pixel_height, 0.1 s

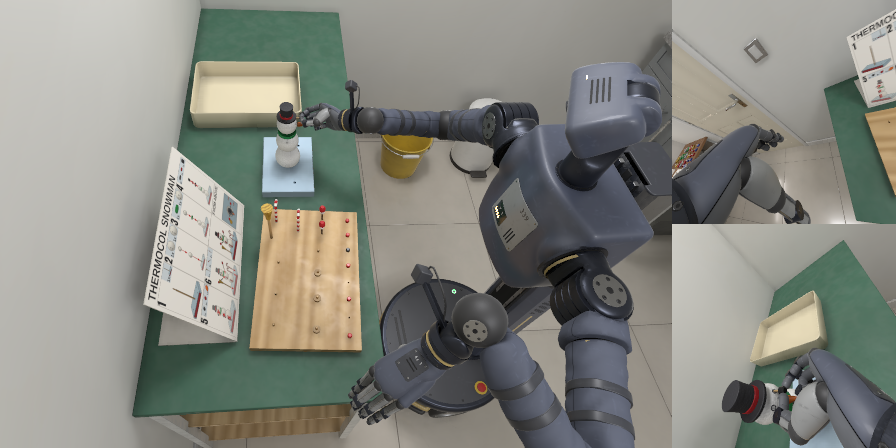R -43 889 928, -94 28 -19, -9 34 94, 1, tips 17 34 106, 19 56 108, 7 44 65, -10 42 57, -22 41 52. L 139 740 170, 0 100 0, 88 0 48, 96, tips 15 12 123, 21 -106 124, 4 -106 125, -13 -107 122, -28 -104 102. Base. Camera 1090, 6 84 54, 100 -7 0

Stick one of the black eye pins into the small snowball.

R297119200500496500499t501502499i501495498r500499500l500499501 B500500500
